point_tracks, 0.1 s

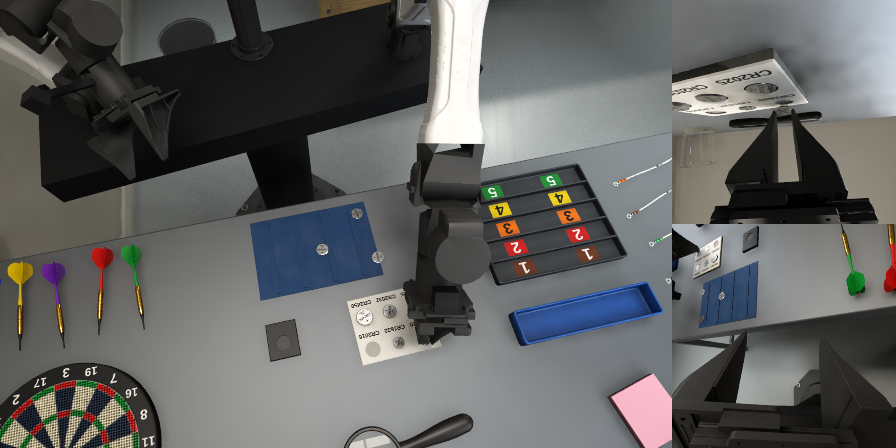R -290 -92 611, 49 79 36, -84 32 44, 75. L 131 164 592, -1 96 27, 100 1 -1, 15. Camera 631, 0 -41 -91
0: (86.4, 89.2, 0.567)
1: (163.6, 149.3, 0.590)
2: (123.9, 173.5, 0.632)
10: (430.5, 257.7, 0.560)
11: (436.9, 335.1, 0.592)
12: (412.6, 334.7, 0.592)

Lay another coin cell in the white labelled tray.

0: (86.4, 89.2, 0.567)
1: (163.5, 149.3, 0.590)
2: (123.8, 173.5, 0.632)
10: (430.1, 256.0, 0.564)
11: (436.6, 333.3, 0.594)
12: (412.9, 333.0, 0.595)
